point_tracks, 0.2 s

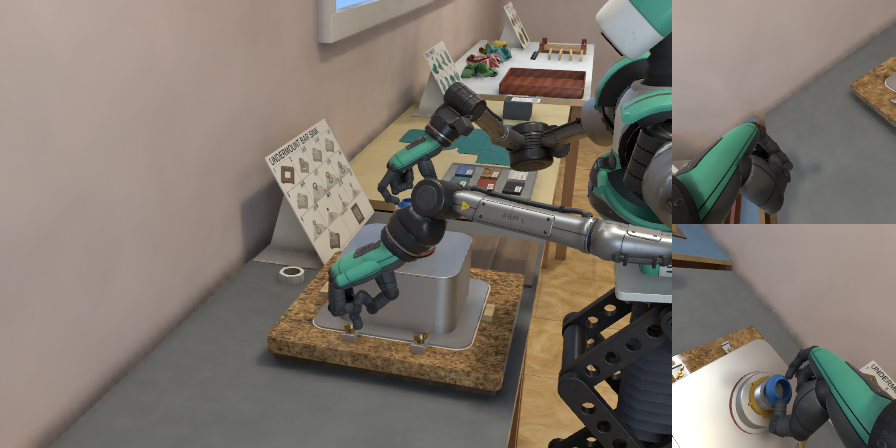R 138 -35 1469, 1 95 32, -100 2 -3, 19, tips 17 23 106, 17 70 108, 6 45 62, -10 43 56, -22 42 50. L 31 137 1068, -1 93 36, 98 8 -20, 0, tips 22 -44 81, 17 -48 125, 6 -43 75, -10 -40 66, -22 -38 60. Base. Camera 1513, 0 -93 -36
0: (408.0, 143.2, 1.431)
1: (417.2, 204.4, 1.470)
2: (396.7, 204.8, 1.469)
3: (0.017, 0.023, 0.106)
4: (0.017, 0.070, 0.108)
5: (0.006, 0.045, 0.062)
6: (-0.010, 0.043, 0.056)
7: (-0.022, 0.042, 0.050)
10: (358.9, 241.6, 1.025)
11: (364.5, 321.8, 1.066)
12: (350.4, 320.3, 1.070)
13: (0.022, -0.044, 0.081)
14: (0.017, -0.048, 0.125)
15: (0.006, -0.043, 0.075)
16: (-0.010, -0.040, 0.066)
17: (-0.022, -0.038, 0.060)
base: (0.000, 0.000, 0.000)

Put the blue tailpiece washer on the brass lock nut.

0: (407.9, 143.6, 1.431)
1: (412.8, 204.8, 1.469)
2: (400.4, 205.1, 1.469)
3: (0.017, 0.028, 0.105)
4: (0.018, 0.064, 0.106)
6: (-0.010, 0.044, 0.056)
7: (-0.021, 0.041, 0.051)
10: (358.6, 241.9, 1.025)
11: (364.2, 322.2, 1.066)
12: (350.1, 320.6, 1.070)
13: (0.021, -0.044, 0.081)
15: (0.006, -0.043, 0.074)
17: (-0.023, -0.038, 0.060)
